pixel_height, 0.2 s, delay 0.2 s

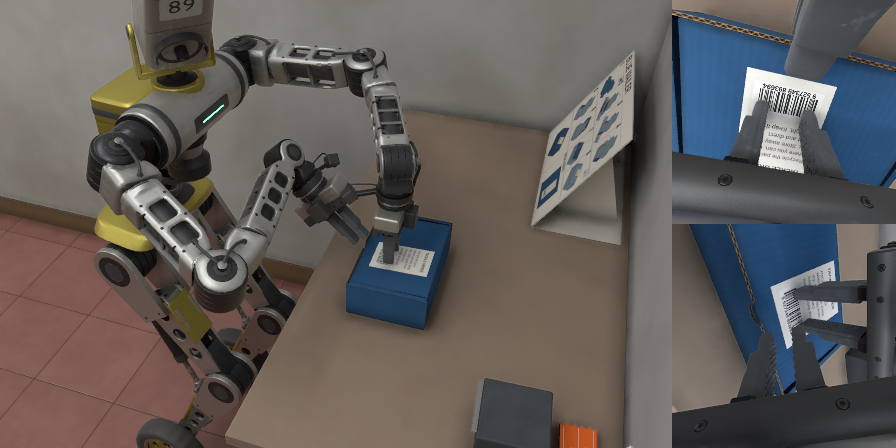R 37 870 1048, 67 71 -22, 67 -71 -22, 16. L 103 895 1028, 0 100 0, 32 0 95, 30. Base. Camera 985, 0 63 78, 100 1 0

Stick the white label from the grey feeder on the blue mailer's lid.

R357233116 L380250087500500500500 B500500500
